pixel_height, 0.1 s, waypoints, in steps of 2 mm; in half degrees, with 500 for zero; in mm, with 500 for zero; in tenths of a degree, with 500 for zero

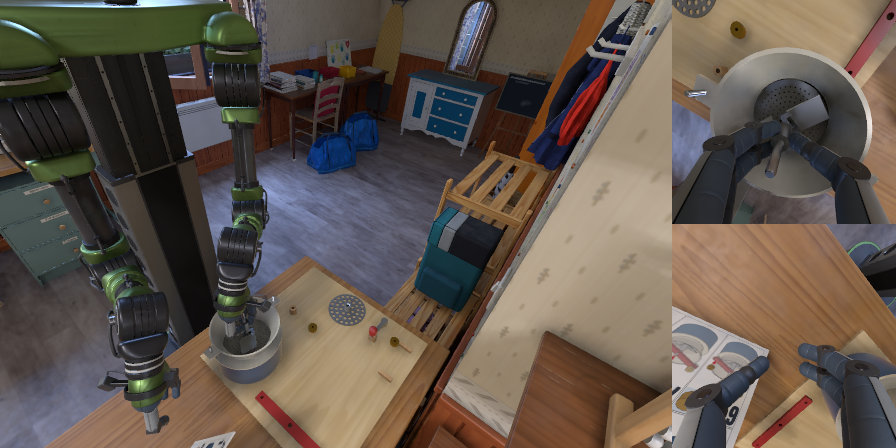R -300 722 279, -1 100 5, -15 -5 99, 31, tips 0 -25 145, 12 24 146, -12 24 147. L -182 698 463, 5 99 15, -25 16 -95, 7, tips 0 12 143, 12 -12 145, -12 -11 145. Base. Camera 1654, 4 62 78, 100 -7 0

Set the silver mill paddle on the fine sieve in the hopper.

R166405466500500500501t500500500i500500500m500499499 L243325474498500501493t500480490i500518492m500517492 B500500500
